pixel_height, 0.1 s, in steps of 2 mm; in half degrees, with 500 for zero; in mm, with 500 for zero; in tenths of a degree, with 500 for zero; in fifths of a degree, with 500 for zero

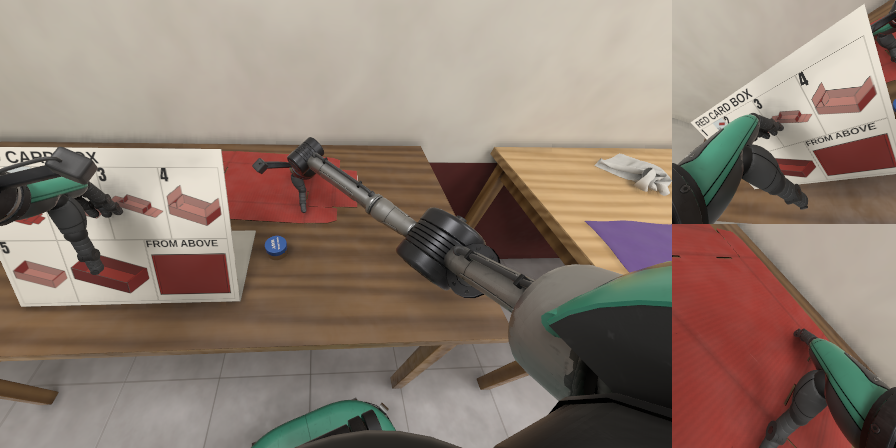R -87 505 569, 2 100 -1, -22 1 98, 96, tips 15 -36 106, 26 139 101, 4 149 107, -17 141 102, -31 125 83. L -347 317 248, 0 100 0, 34 0 -94, 96, tips 15 12 123, 21 -106 124, 4 -106 125, -13 -107 122, -28 -104 102. Base. Head -20 42. Camera 1306, 3 74 67, 100 -4 0

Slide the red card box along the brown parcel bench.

R299193399500500500500t500500499i500500500m500500499r500500500l500500501 L103234494
